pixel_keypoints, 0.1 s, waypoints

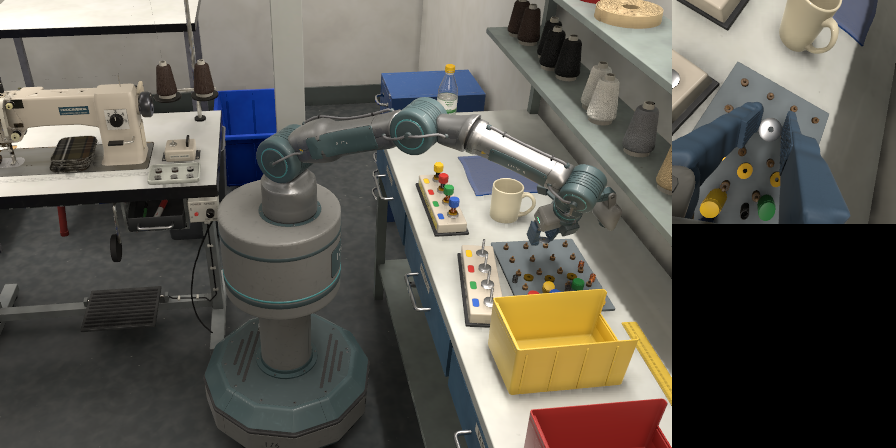R 502 24 1647, -1 39 92, 96 -26 12, 27. Camera 1025, 0 -83 -56

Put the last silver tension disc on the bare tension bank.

R719478499689517495702506500
